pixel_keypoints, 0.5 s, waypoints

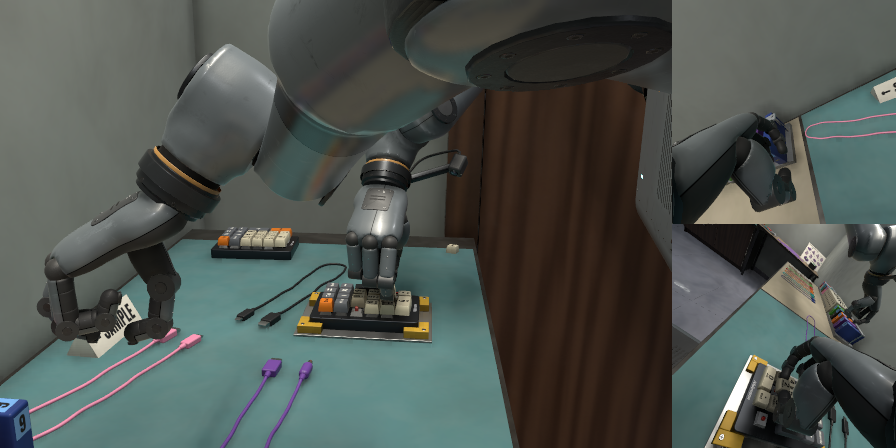R 61 89 862, 0 97 24, -31 23 -92, 4, tips 17 31 107, 25 59 109, 6 44 67, -13 42 58. L -183 98 562, -1 97 26, 99 -4 16, 9, tips 17 -28 108, 26 -64 109, 6 -44 74, -13 -40 67. Camera 348, 0 -97 -26

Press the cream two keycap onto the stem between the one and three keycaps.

R549469502549604500545613505t501503499i500496497m500501499r500500500 L265465500298676501255680499t500500500i500501500m500500500r500500499
